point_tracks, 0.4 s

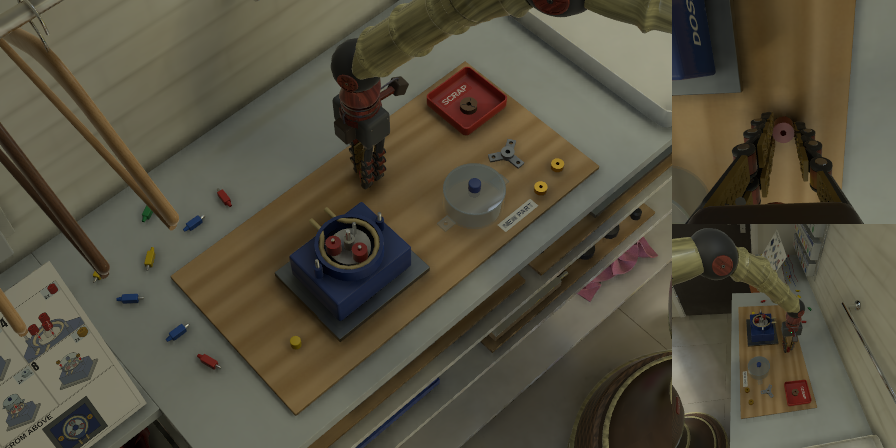R 52 -97 1869, 7 53 84, -65 -62 45, 22. Camera 1563, -7 -54 -84
0: (361.3, 126.4, 1.768)
1: (372.5, 175.2, 1.860)
2: (356.7, 161.0, 1.879)

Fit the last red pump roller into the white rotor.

0: (358.2, 112.6, 1.709)
1: (369.9, 162.2, 1.802)
2: (354.2, 151.1, 1.817)
